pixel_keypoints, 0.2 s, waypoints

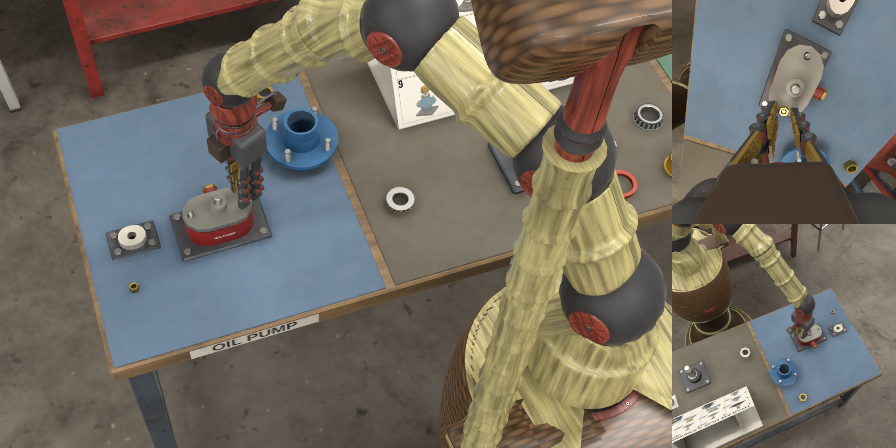R -155 -59 1728, -1 54 84, -69 -61 39, 20. Camera 1517, 1 -54 -84

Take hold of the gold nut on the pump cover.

R402386504418455507395446501
